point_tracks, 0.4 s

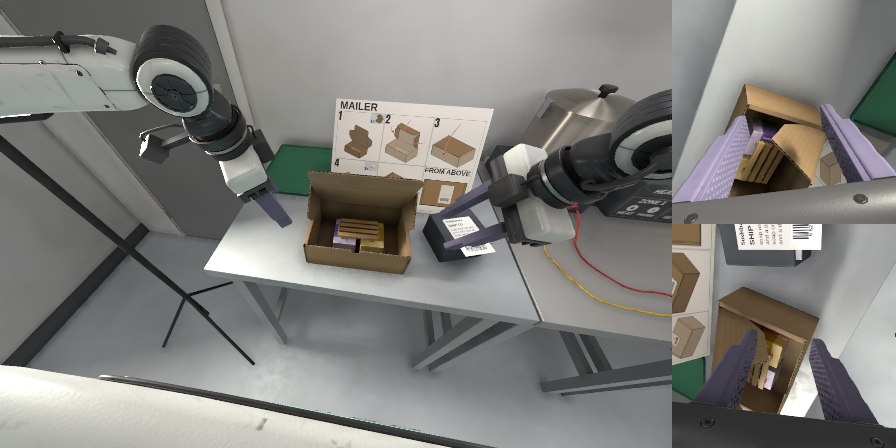R 221 8 430, -27 34 90, -4 93 -36, 55. L -119 -39 453, 15 42 89, -44 -78 44, 75. Base. Head 9 49. Camera 1369, 0 -66 -75
0: (511.4, 200.8, 0.322)
1: (447.5, 209.7, 0.444)
2: (453.0, 246.3, 0.417)
10: (246.5, 164.8, 0.346)
11: (269.0, 187.1, 0.474)
12: (284.2, 221.9, 0.432)
base: (0.000, 0.000, 0.000)
head: (0.150, 0.852)

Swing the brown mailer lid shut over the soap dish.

0: (533.5, 196.8, 0.334)
1: (450.4, 197.5, 0.438)
2: (453.3, 234.0, 0.413)
10: (251.3, 142.8, 0.346)
11: (275.7, 175.1, 0.473)
12: (274.9, 211.6, 0.423)
